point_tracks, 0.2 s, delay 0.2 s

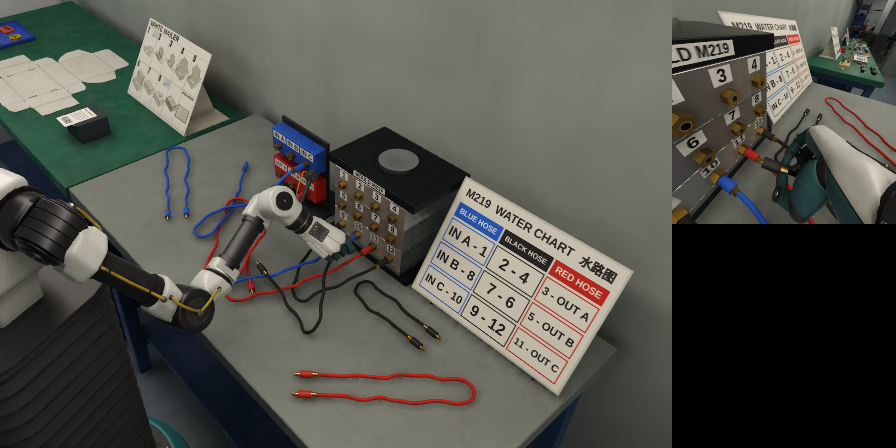R 14 62 1594, 29 41 86, 79 40 -46, 2, tips 17 33 107, 19 57 109, 7 45 63, -10 43 56, -22 42 51. Base. Camera 2010, 1 -77 -64
0: (325.6, 228.5, 1.491)
1: (337.0, 246.3, 1.599)
2: (344.2, 250.2, 1.589)
3: (0.017, 0.033, 0.107)
4: (0.019, 0.057, 0.109)
5: (0.007, 0.045, 0.063)
6: (-0.010, 0.043, 0.056)
7: (-0.022, 0.042, 0.051)
base: (0.000, 0.000, 0.000)

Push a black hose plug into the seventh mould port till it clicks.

0: (332.3, 225.2, 1.507)
1: (347.5, 244.7, 1.610)
2: (353.0, 248.7, 1.599)
3: (0.020, 0.054, 0.094)
4: (0.022, 0.038, 0.095)
5: (0.007, 0.045, 0.062)
6: (-0.010, 0.043, 0.055)
7: (-0.021, 0.041, 0.051)
